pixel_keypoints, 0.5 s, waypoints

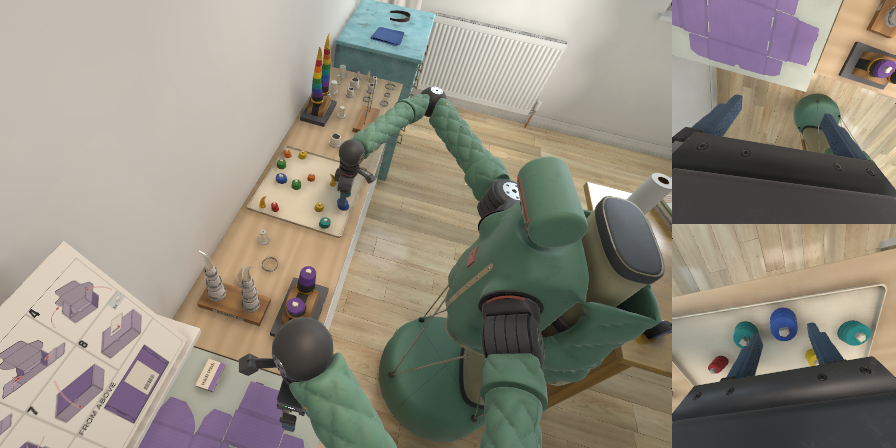R 32 -105 1441, -10 63 77, -24 74 -63, 63. L -68 311 715, -10 63 77, 23 -74 63, 110. Base. Camera 1102, 10 -63 -77

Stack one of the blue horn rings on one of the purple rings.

R510433522509456520504478521 L464715500 B500500500
